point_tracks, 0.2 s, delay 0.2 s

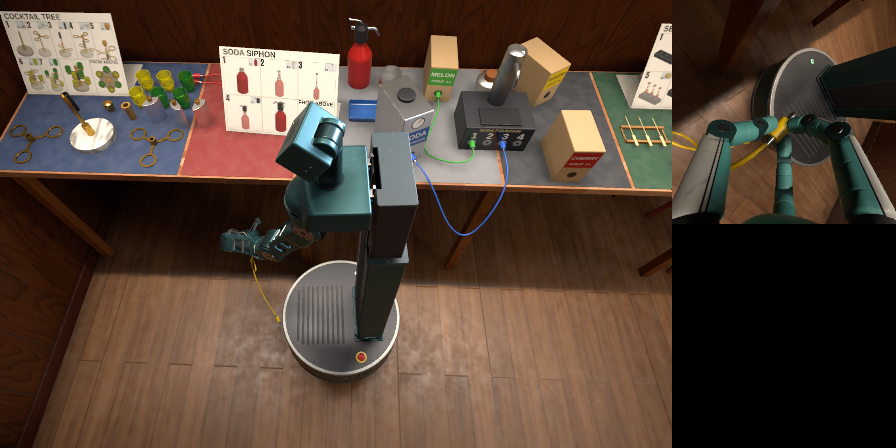R -276 114 1782, 67 38 63, 35 59 -73, 14, tips 0 -17 149, 11 6 149, -14 8 149. Base. Camera 2069, -1 -49 -87
0: (248.2, 239.6, 1.705)
1: (269.8, 246.9, 1.794)
2: (271.7, 252.0, 1.769)
3: (0.000, -0.017, 0.149)
4: (0.011, 0.006, 0.149)
5: (-0.014, 0.008, 0.149)
base: (0.000, 0.000, 0.000)

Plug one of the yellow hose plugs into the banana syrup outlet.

0: (246.2, 239.3, 1.697)
1: (267.8, 248.9, 1.780)
2: (268.7, 252.0, 1.766)
3: (-0.001, 0.004, 0.136)
4: (-0.001, -0.003, 0.141)
5: (0.007, -0.015, 0.130)
